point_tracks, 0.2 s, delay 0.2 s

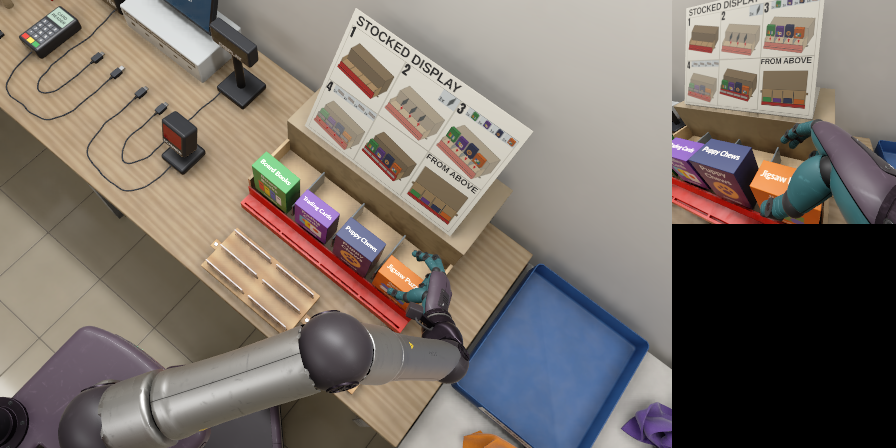R 148 107 1156, -54 -21 82, 62 -75 22, 81, tips 15 -1 125, 24 95 126, 6 96 125, -10 40 66, -22 39 59. Base. Camera 1322, 7 -35 -94
0: (444.7, 291.0, 1.058)
1: (390.7, 292.1, 1.145)
2: (419.0, 255.2, 1.167)
3: (0.015, -0.001, 0.125)
4: (0.024, 0.095, 0.126)
5: (0.006, 0.096, 0.125)
6: (-0.010, 0.040, 0.066)
7: (-0.022, 0.039, 0.059)
base: (0.000, 0.000, 0.000)

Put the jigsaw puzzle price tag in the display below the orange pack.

0: (398.8, 289.6, 1.029)
1: (363.2, 292.8, 1.136)
2: (383.6, 267.6, 1.148)
3: (0.015, 0.017, 0.125)
4: (0.024, 0.078, 0.126)
5: (0.006, 0.077, 0.125)
7: (-0.021, 0.039, 0.059)
